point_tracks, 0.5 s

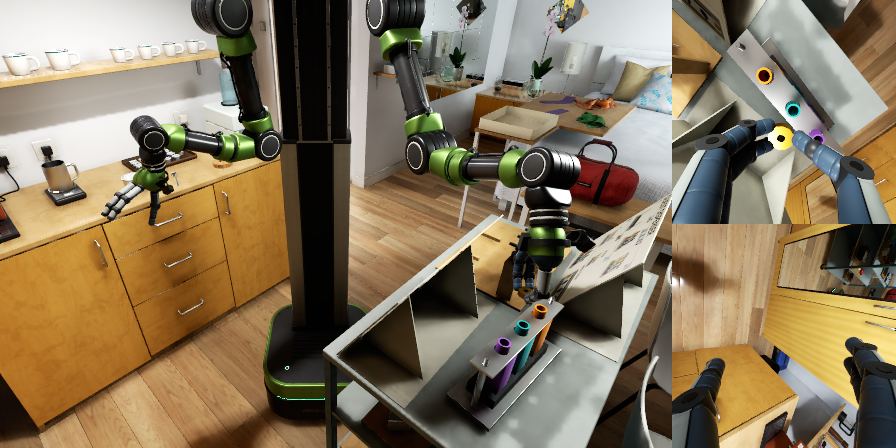R -551 -19 1065, -44 90 2, -29 -13 -95, 126, tips 0 -75 146, 12 74 147, -12 74 147. L 369 129 758, 1 82 57, -9 56 -82, 17, tips 0 16 144, 12 -18 146, -12 -17 146. Base. Camera 744, 0 -85 -53
0: (150.7, 176.3, 1.063)
1: (151.1, 219.7, 1.135)
2: (108.9, 212.0, 0.996)
3: (0.000, -0.075, 0.146)
4: (0.012, 0.074, 0.147)
5: (-0.012, 0.074, 0.147)
10: (544.2, 240.3, 0.690)
11: (529.2, 296.9, 0.743)
12: (523.4, 283.5, 0.773)
13: (0.000, 0.016, 0.144)
14: (0.012, -0.018, 0.146)
15: (-0.012, -0.017, 0.146)
base: (0.000, 0.000, 0.000)

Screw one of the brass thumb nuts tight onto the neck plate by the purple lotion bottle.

0: (149.6, 177.1, 1.062)
1: (150.2, 220.5, 1.134)
2: (107.9, 213.1, 0.995)
10: (543.7, 241.4, 0.688)
11: (527.5, 295.1, 0.748)
12: (524.0, 287.1, 0.765)
13: (0.000, -0.004, 0.135)
14: (0.012, 0.001, 0.138)
15: (-0.012, 0.002, 0.138)
base: (0.080, -0.083, -0.001)
